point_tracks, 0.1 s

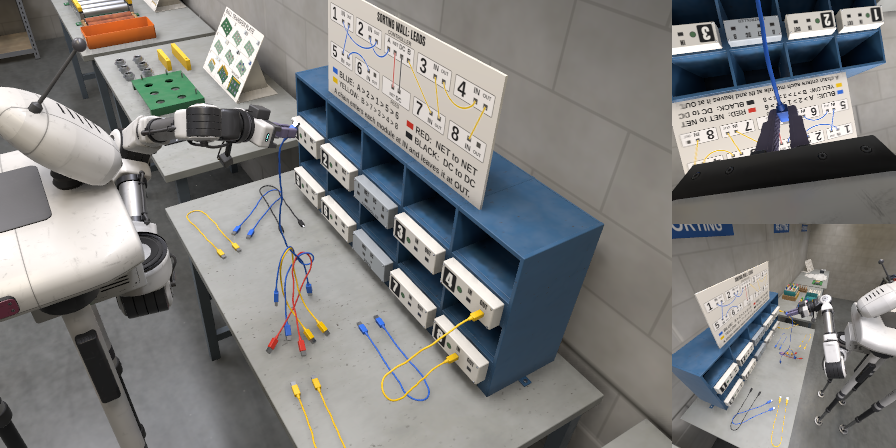R -107 -206 1277, 66 -5 75, -69 -45 57, 14. Base. Camera 1173, 0 -78 -62
0: (244.5, 126.0, 1.187)
1: (291.5, 132.7, 1.268)
2: (281.8, 127.2, 1.287)
base: (0.000, 0.000, 0.000)

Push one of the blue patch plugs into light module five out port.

0: (246.7, 134.2, 1.236)
1: (286.0, 144.5, 1.328)
2: (280.1, 141.5, 1.339)
